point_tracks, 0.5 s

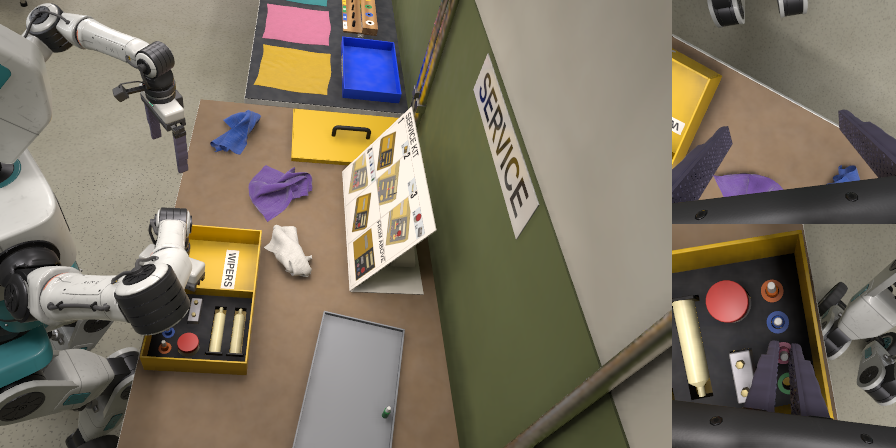R -372 202 1197, -20 78 59, -94 -32 10, 13. L -413 -183 1314, -13 63 77, -61 -66 44, 128. Base. Camera 1131, 13 -63 -77
0: (171.0, 273.7, 1.126)
1: (176.6, 314.9, 1.195)
2: (163.3, 310.0, 1.199)
10: (162.3, 110.8, 1.221)
11: (154.2, 131.7, 1.346)
12: (182.7, 167.5, 1.281)
base: (0.000, 0.000, 0.000)

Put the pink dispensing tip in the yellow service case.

0: (171.0, 273.6, 1.126)
1: (179.7, 316.0, 1.194)
2: (160.3, 308.8, 1.199)
10: (162.3, 110.8, 1.221)
11: (154.2, 131.6, 1.346)
12: (182.7, 167.5, 1.281)
